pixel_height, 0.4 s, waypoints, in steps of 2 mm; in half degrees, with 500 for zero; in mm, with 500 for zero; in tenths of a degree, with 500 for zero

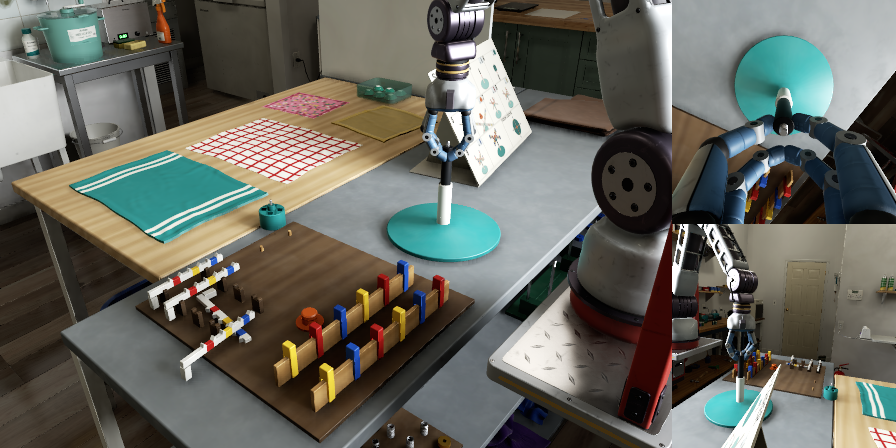R 201 447 1065, 0 100 -1, 98 0 -20, 13, tips 18 -15 146, 18 15 146, -18 5 142, -18 -4 142. Base. Camera 1499, -2 49 87, 100 4 0

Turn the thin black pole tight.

R444151526500532500487t501533480i499455467m500466474r500534474 B500500500
